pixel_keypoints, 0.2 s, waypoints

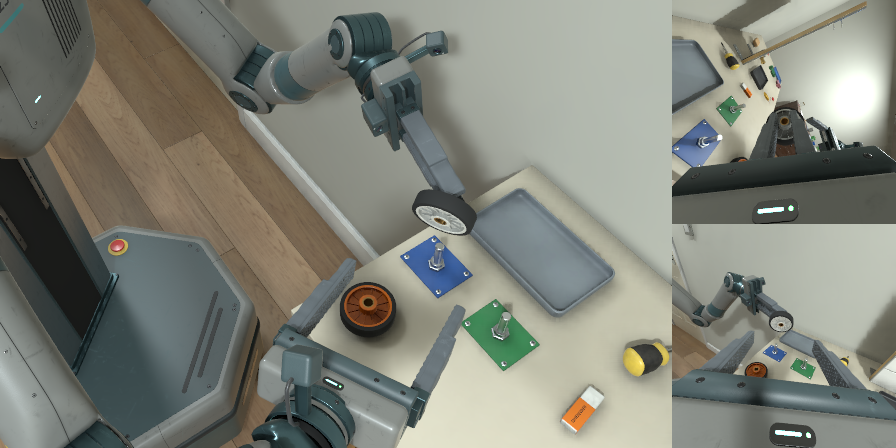R 63 73 694, 45 -51 73, 88 37 -29, 109. L 137 -36 816, 41 81 -42, -15 -39 -91, 23. Camera 1619, -1 -59 -81

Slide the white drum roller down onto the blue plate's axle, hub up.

R504732493501584502616662501 L569332492613449520614456495
